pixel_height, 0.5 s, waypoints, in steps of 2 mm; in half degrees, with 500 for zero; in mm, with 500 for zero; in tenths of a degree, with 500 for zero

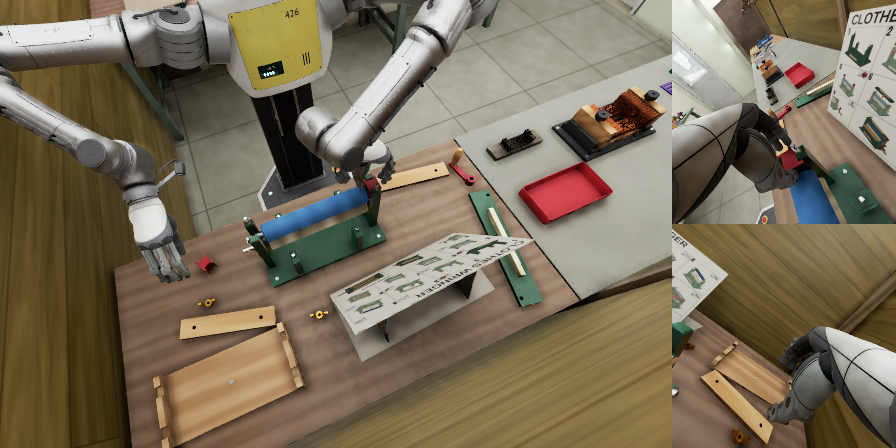R -374 639 232, 12 91 -39, 35 -41 -84, 66, tips 12 10 134, 25 91 135, 7 92 136, -11 93 131. L 59 649 438, 3 100 -3, -91 1 -41, 38, tips 14 -24 134, 26 -77 135, 7 -78 136, -11 -44 71. Base. Camera 1687, -4 90 44, 100 5 0

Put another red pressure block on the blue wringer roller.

R181260524t500499500i500500500m500500500r500500500 L374153571500500500501t500500500i500500500m500500500r500499499
